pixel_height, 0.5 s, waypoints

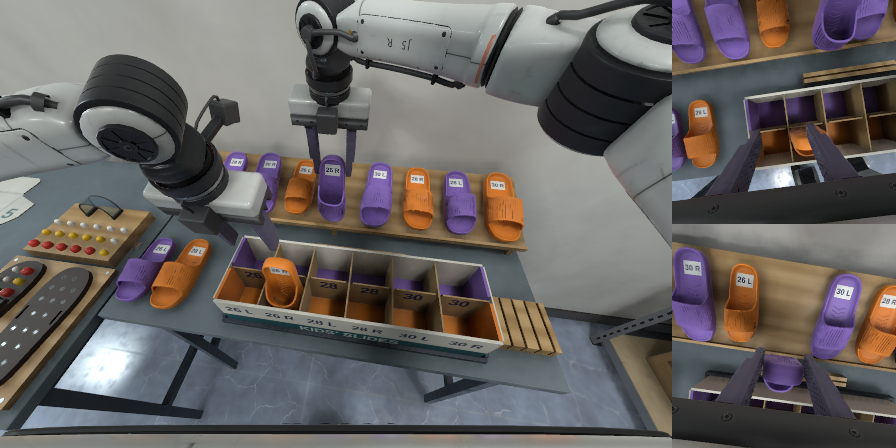R -6 328 433, 2 99 16, 99 0 -14, 56. L -145 343 253, 4 97 24, 99 0 -15, 65. Base. Head 0 50. Camera 552, 0 77 64, 100 0 0

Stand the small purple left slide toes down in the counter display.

R302178260507500499499 L197233179497500501512 B500500500 E500500
